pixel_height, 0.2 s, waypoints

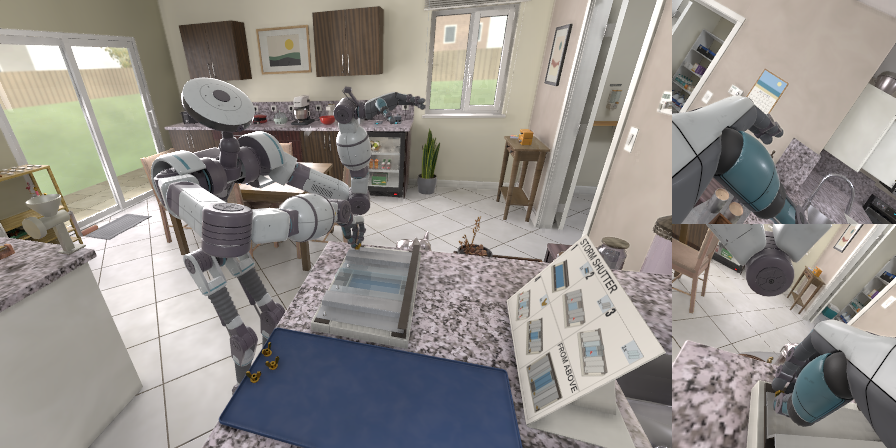R 47 664 1184, 9 99 12, 58 -15 80, 3, tips 21 46 153, 33 69 154, 9 70 154. L 246 168 1246, 56 24 -80, -82 33 -47, 119, tips 21 14 152, 30 -130 154, 6 -130 154. Base. Camera 731, -2 44 90, 100 5 0

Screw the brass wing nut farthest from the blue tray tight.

R354241067500557499499t501501500i500500500m500498499 L405110564500500500500 B500501500
